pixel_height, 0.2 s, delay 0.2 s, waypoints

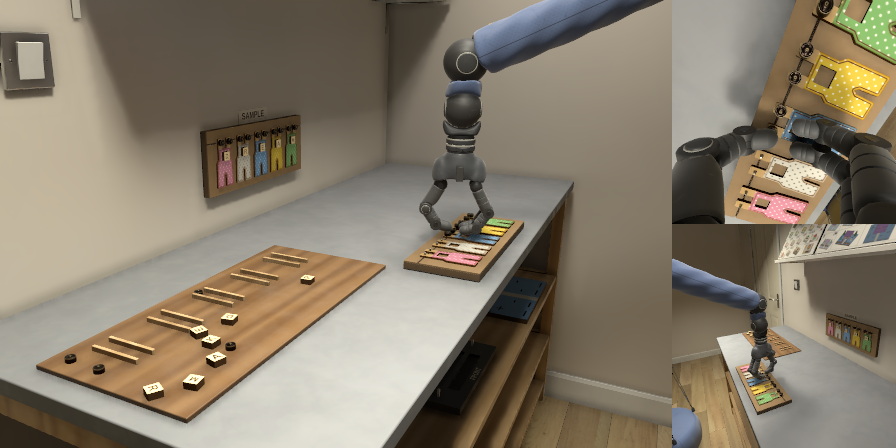R 261 387 1263, 0 100 0, 99 0 -15, 14, tips 0 -19 157, 15 18 160, -15 18 160. Base. Camera 418, 0 28 96, 100 -1 0

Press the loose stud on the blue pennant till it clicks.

R455230034500500500501t500498503i500500501m500499500
